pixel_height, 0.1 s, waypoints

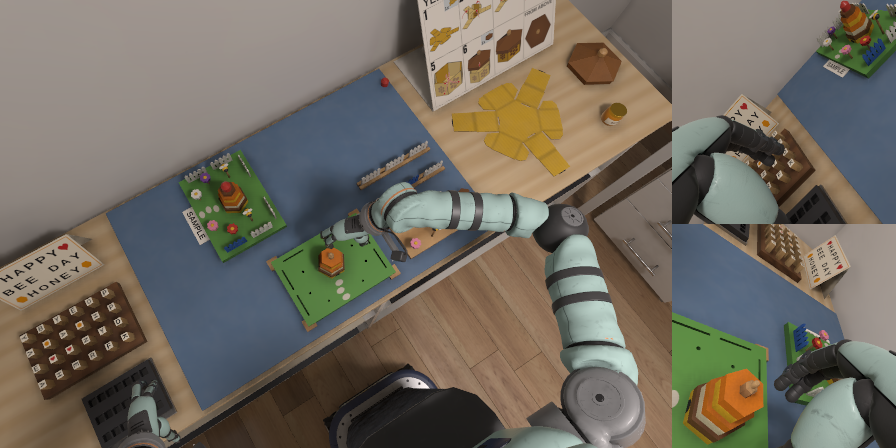R 22 954 283, 1 100 -1, -100 1 2, 54, tips 13 6 104, 20 72 105, 5 72 105. L -294 847 -46, 0 100 0, 53 0 -85, 81, tips 13 10 103, 18 -89 104, 3 -89 105. Base. Camera 1098, 0 95 32, 100 0 0

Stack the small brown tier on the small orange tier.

R386220149500522500499t500500500i500500500m500500500 L162410251500500500500 B499499500
